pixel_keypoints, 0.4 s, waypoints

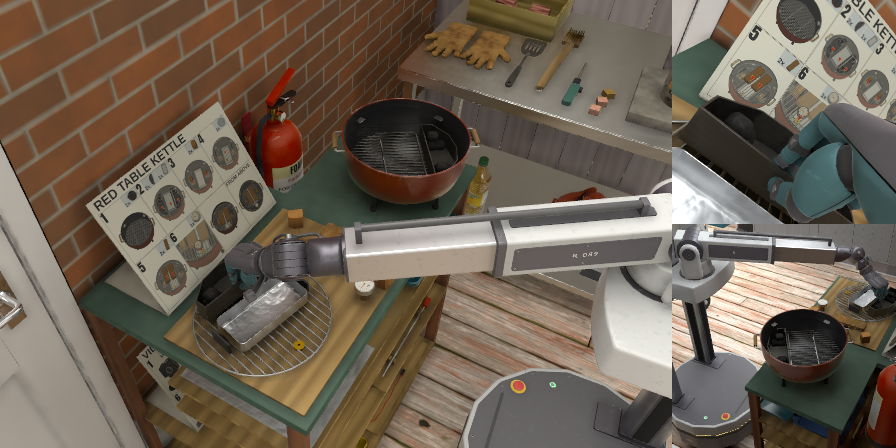R -207 127 1322, -15 60 79, -74 -60 31, 0, tips 15 40 121, 23 53 121, 6 53 123, -8 29 65, -17 31 57. Base. Camera 1981, 1 -70 -71

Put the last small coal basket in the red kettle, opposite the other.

R420493474417545477410537476t502517492i498491497m499489495r500500499l501500501
